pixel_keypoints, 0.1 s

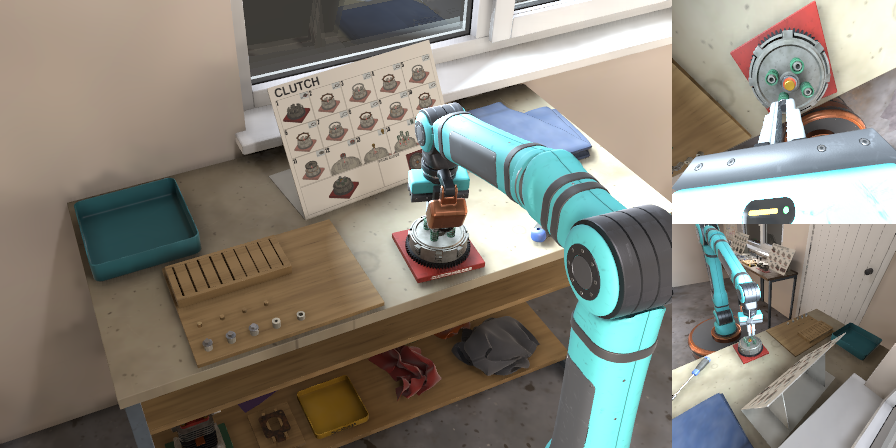R 200 -4 1533, 3 76 65, 100 -8 5, 9. Camera 1103, -2 -76 -65

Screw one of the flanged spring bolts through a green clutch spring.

R601425500593496500603496500
